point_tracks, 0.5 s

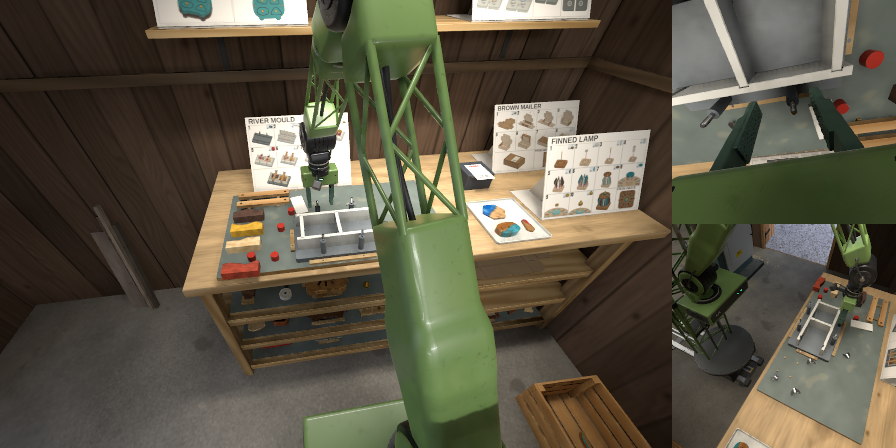R -53 -70 947, 0 74 67, -97 15 -17, 63. Base. Camera 1534, 0 -74 -67
0: (318.2, 172.3, 0.867)
1: (331.4, 201.0, 0.954)
2: (307.6, 204.3, 0.940)
base: (0.000, 0.000, 0.000)

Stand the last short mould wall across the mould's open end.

0: (296.6, 164.1, 0.946)
1: (310.1, 190.7, 1.037)
2: (288.2, 194.8, 1.016)
